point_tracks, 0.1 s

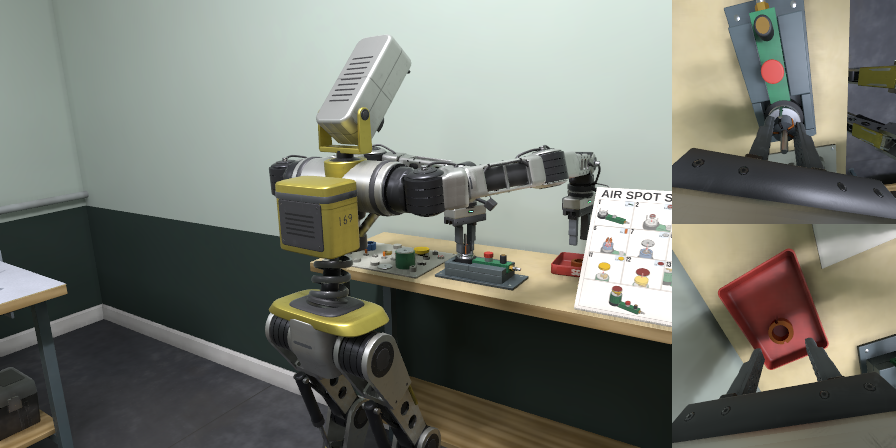R 673 39 1578, 6 97 24, -73 20 -66, 58. L 362 65 1597, 6 97 24, -89 16 -43, 28. Base. Camera 536, -6 -97 -23
0: (579.8, 194.6, 1.550)
1: (584.1, 234.1, 1.603)
2: (571.6, 240.3, 1.552)
10: (464.1, 204.4, 1.568)
11: (457.6, 247.8, 1.586)
12: (471.0, 244.8, 1.607)
base: (0.000, 0.000, 0.000)

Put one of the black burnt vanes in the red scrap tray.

0: (575.4, 187.9, 1.542)
1: (584.4, 228.6, 1.585)
2: (562.6, 232.8, 1.557)
10: (464.3, 203.3, 1.567)
11: (458.7, 246.9, 1.583)
12: (470.4, 243.7, 1.607)
